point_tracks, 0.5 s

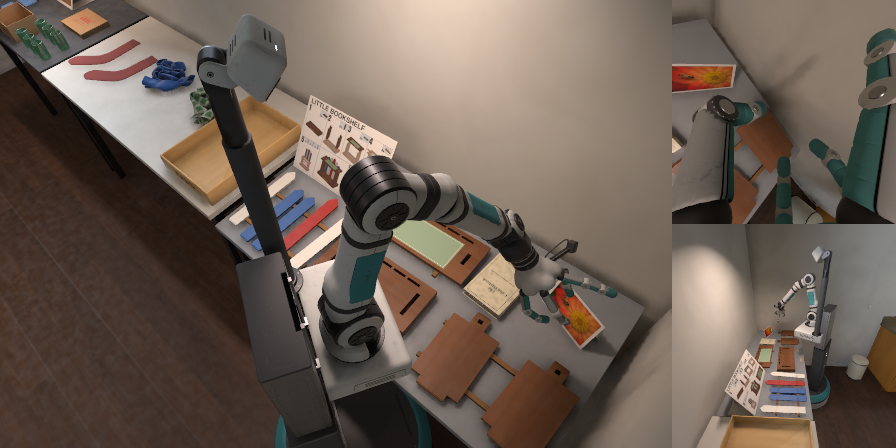R 520 193 1081, 63 72 28, -61 68 -40, 70, tips 0 -46 147, 113 -36 129, 25 34 147, -25 34 147, -113 -36 129. Base. Camera 1365, -9 -60 -79
0: (532.9, 270.2, 1.047)
1: (567.4, 291.7, 1.099)
2: (551.2, 321.2, 1.063)
3: (0.000, -0.046, 0.147)
4: (0.113, -0.036, 0.129)
5: (0.025, 0.034, 0.147)
6: (-0.025, 0.034, 0.147)
7: (-0.113, -0.036, 0.129)
base: (0.000, 0.000, 0.000)

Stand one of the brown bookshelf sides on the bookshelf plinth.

0: (532.2, 270.5, 1.046)
1: (566.4, 292.8, 1.096)
2: (551.0, 320.8, 1.062)
3: (0.000, -0.041, 0.147)
4: (0.113, -0.036, 0.130)
5: (0.024, 0.033, 0.147)
6: (-0.024, 0.033, 0.147)
7: (-0.113, -0.036, 0.130)
base: (-0.062, -0.025, 0.229)
